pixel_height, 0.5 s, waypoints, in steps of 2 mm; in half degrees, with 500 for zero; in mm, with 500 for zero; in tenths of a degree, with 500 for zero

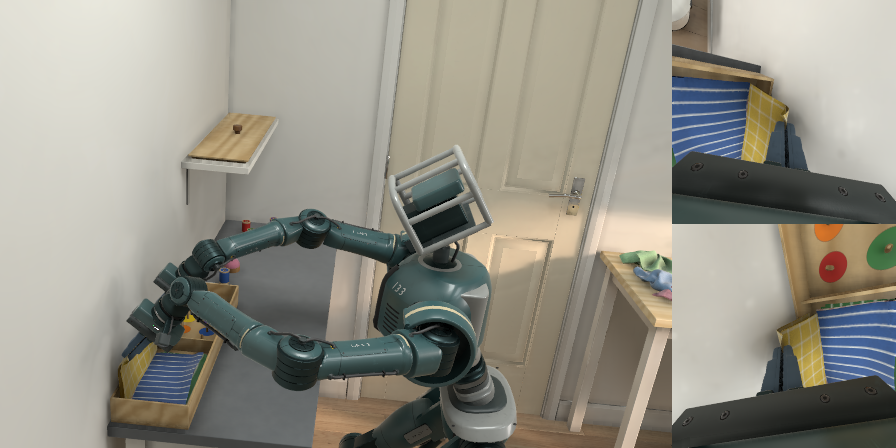R -371 830 1442, -61 79 3, 79 61 -4, 2. L -379 827 1251, -62 79 3, -79 -62 4, 2. Base. Camera 1752, 3 36 93, 100 -9 0

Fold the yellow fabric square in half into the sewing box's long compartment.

R157317452 L131360452500500500499 B500500500
